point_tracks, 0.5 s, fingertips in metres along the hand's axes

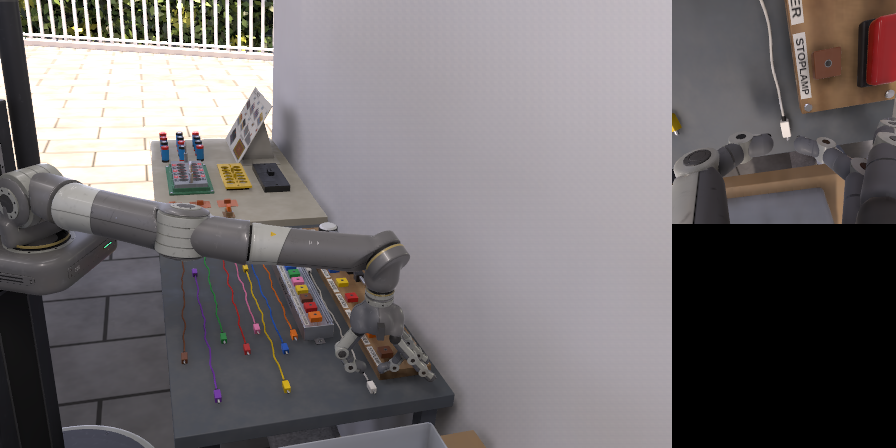R 77 317 1337, -6 92 39, 100 3 8, 24, tips 0 -25 158, 30 122 160, 0 22 160, -30 122 160. Base. Camera 863, 6 -92 -39
0: (375.6, 322.2, 1.290)
1: (360.6, 369.3, 1.335)
2: (380.8, 369.5, 1.339)
3 thumb: (0.000, -0.025, 0.158)
4 index: (0.030, 0.122, 0.160)
5 middle: (0.000, 0.022, 0.160)
6 ring: (-0.030, 0.122, 0.160)
base: (0.000, 0.000, 0.000)

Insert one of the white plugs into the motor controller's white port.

0: (375.7, 325.2, 1.296)
1: (361.0, 372.1, 1.341)
2: (381.0, 372.3, 1.344)
4 index: (0.030, 0.126, 0.155)
6 ring: (-0.030, 0.126, 0.155)
